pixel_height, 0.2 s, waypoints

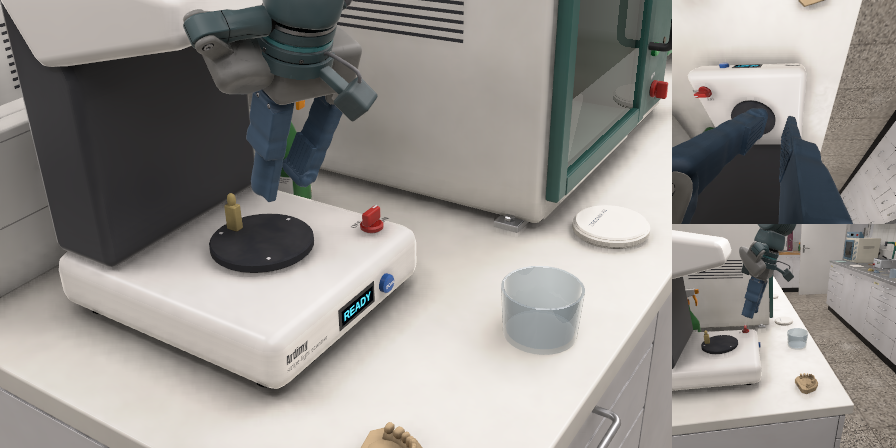R -82 352 741, -24 95 21, -80 -7 -59, 22. Camera 581, -3 48 88, 100 6 0

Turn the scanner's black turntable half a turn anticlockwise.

R268190204511484507488
